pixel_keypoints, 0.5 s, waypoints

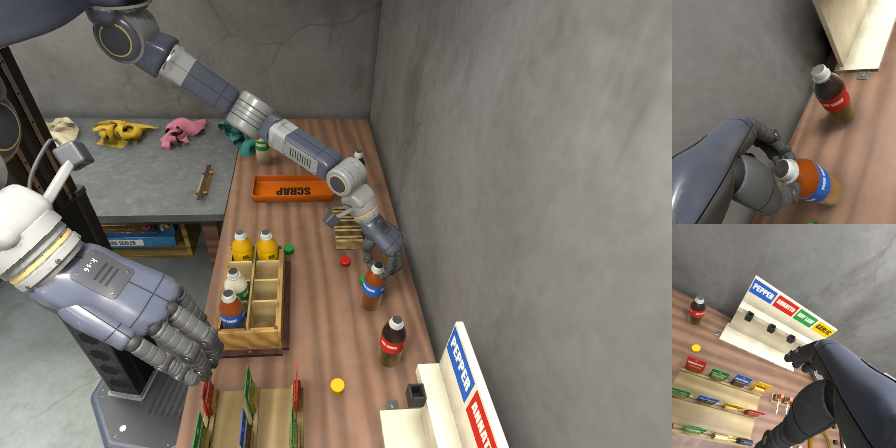R -188 126 429, -4 75 66, 99 12 -8, 96, tips 15 -12 123, 21 106 124, 4 106 125, -13 107 122, -28 104 102. L 101 106 941, -4 75 66, -83 -39 39, 22, tips 15 -25 124, 24 -62 126, 6 -62 125, -10 -40 61, -21 -39 55. Base. Camera 834, 4 -75 -66

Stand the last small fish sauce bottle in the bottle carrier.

R291560500275661500377684500 L524492439515549443525556448t502486497i498509497m500505498r500499496l500499497
